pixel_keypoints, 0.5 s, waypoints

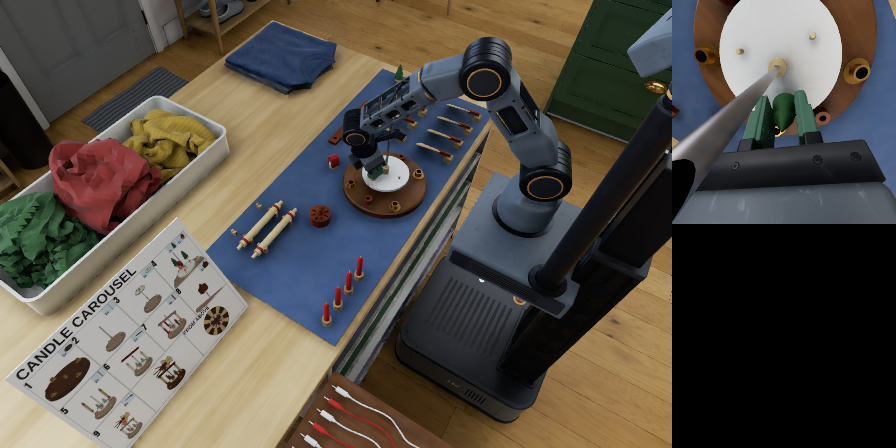R 105 -155 1326, 29 44 85, 46 72 -53, 25. Base. Camera 1083, 0 -59 -81

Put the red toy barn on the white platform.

R525377497530405500541425494 B500500500
